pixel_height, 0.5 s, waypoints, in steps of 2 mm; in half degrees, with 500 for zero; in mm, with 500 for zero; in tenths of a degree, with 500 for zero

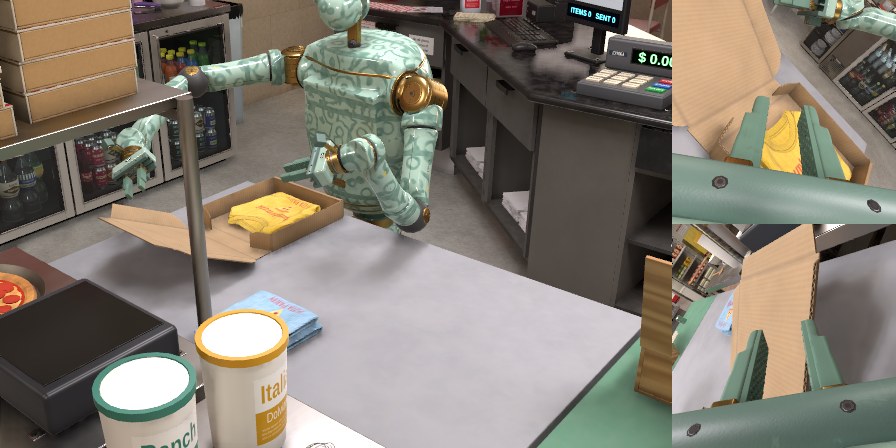R -517 817 1923, 20 24 -95, -84 54 -4, 29. L -125 747 1852, -89 35 30, 17 -35 92, 26. Base. Camera 1810, -1 43 90, 100 1 0

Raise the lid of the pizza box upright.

R130193492507512493503 L281179533494524536504 B500500500
